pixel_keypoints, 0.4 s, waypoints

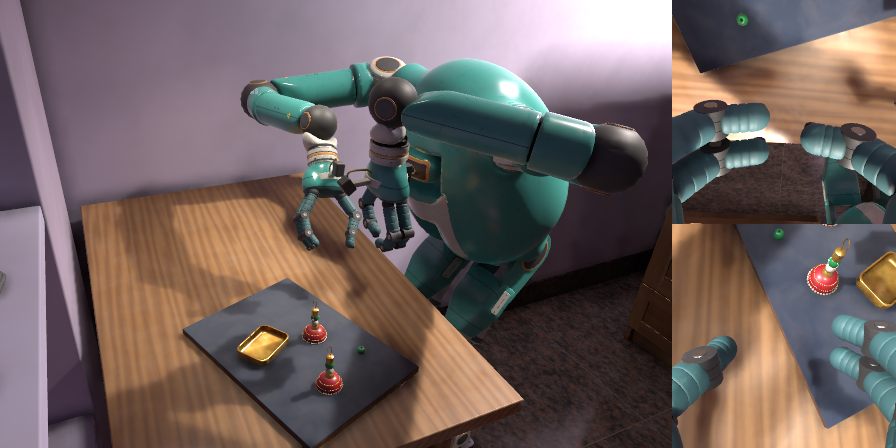R -10 30 1042, 10 97 -22, -90 0 -43, 60, tips 0 -39 146, 12 38 146, -12 38 146. L 73 29 919, -4 87 49, -43 -46 78, 17, tips 0 18 129, 12 -16 130, -12 -16 130. Base. Camera 663, 4 -87 -49

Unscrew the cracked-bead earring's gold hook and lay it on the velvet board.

R508466492521561460475548488t500500500i500501500m500501500 L518460501509547503520567498t500500501i500499500m500499500
